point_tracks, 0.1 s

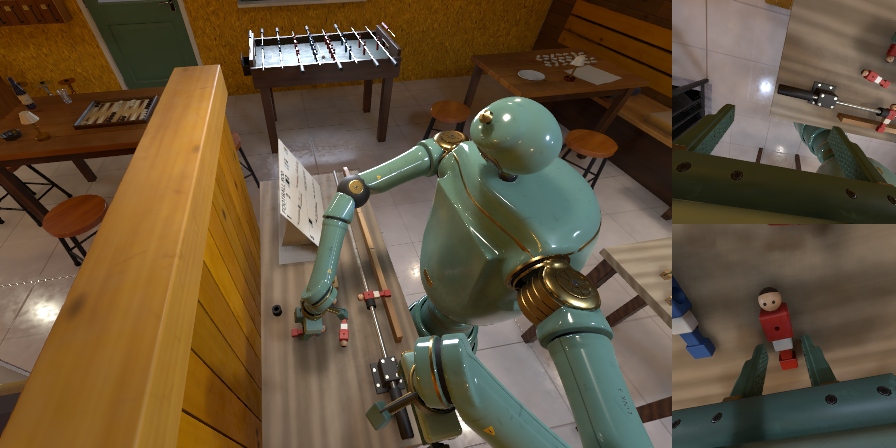R -94 320 926, -25 68 69, 15 73 -66, 40. L 134 313 515, 1 68 74, -17 -73 67, 110. Base. Camera 926, -1 -68 -74
0: (311.7, 309.3, 0.843)
1: (303.3, 318.9, 0.946)
2: (305.0, 337.9, 0.906)
10: (430.0, 389.1, 0.426)
11: (402.1, 368.3, 0.558)
12: (428.8, 456.0, 0.471)
base: (0.000, 0.000, 0.000)

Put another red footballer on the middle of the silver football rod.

0: (311.7, 310.4, 0.850)
1: (303.2, 320.0, 0.953)
2: (304.8, 338.9, 0.913)
10: (430.1, 388.9, 0.426)
11: (402.1, 368.2, 0.558)
12: (428.9, 455.8, 0.471)
